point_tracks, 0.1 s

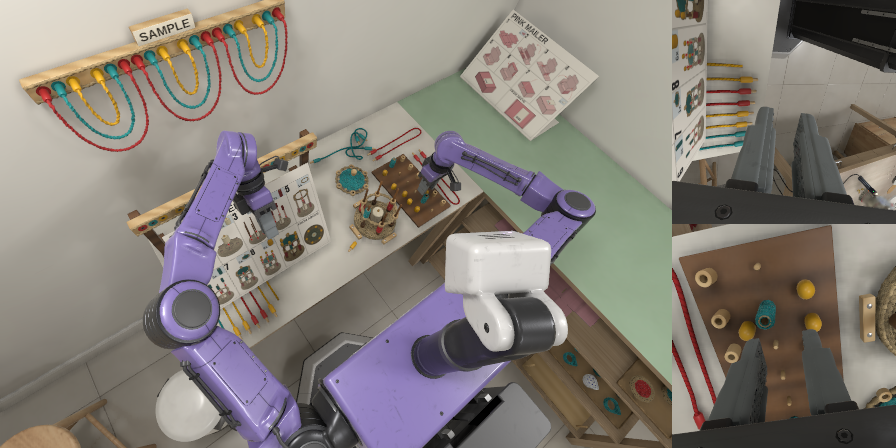R 300 -122 1197, -9 45 89, -82 48 -33, 30. L -158 13 855, 20 76 61, 54 43 -72, 19. Base. Camera 1096, 9 -44 -89
0: (438.0, 164.9, 1.091)
1: (431.0, 183.0, 1.206)
2: (419.9, 189.7, 1.189)
10: (250.6, 187.0, 0.781)
11: (271.6, 232.4, 0.841)
12: (265.0, 225.1, 0.869)
base: (0.000, 0.000, 0.000)

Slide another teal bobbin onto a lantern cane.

0: (441.6, 169.3, 1.111)
1: (434.5, 186.5, 1.226)
2: (423.6, 193.2, 1.210)
10: (250.4, 187.0, 0.781)
11: (271.5, 232.4, 0.841)
12: (264.8, 225.1, 0.869)
base: (0.000, 0.000, 0.001)
